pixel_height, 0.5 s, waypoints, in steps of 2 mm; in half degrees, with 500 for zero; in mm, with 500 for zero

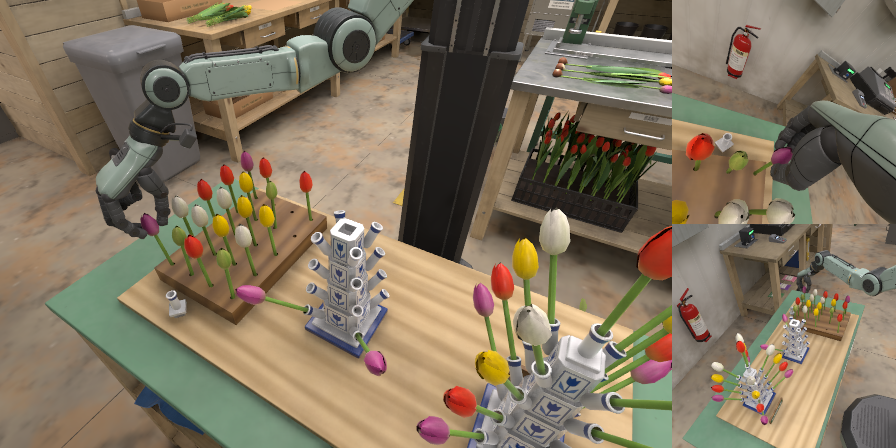R -370 458 537, 5 100 1, -81 5 -58, 22, tips 20 34 149, 31 75 149, 8 74 149, -13 50 74. Camera 1431, -1 66 76, 100 2 0

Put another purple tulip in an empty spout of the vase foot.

R136193522500500507485t500504499i499497500m500498500r500500499
